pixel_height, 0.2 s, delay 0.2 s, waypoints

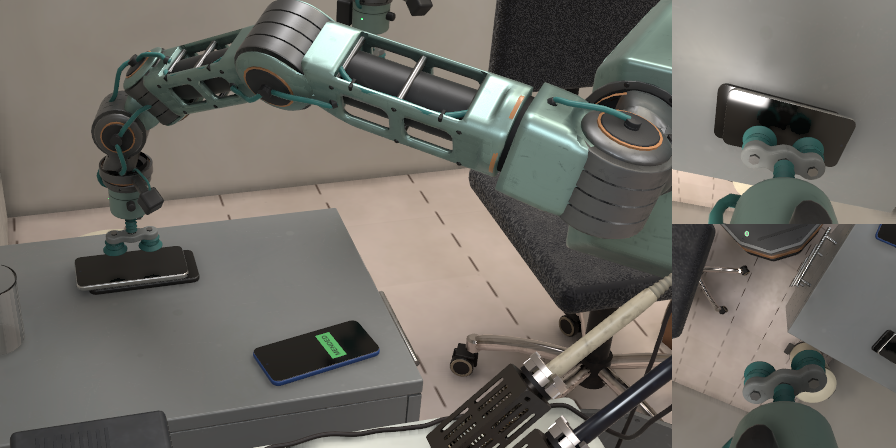R 67 640 1418, 0 100 0, -50 0 -87, 40. L -252 839 1244, 0 100 1, -96 0 -27, 40. Camera 887, 2 54 84, 100 -3 0

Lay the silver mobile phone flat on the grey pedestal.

R368067247 L131249044500500500500
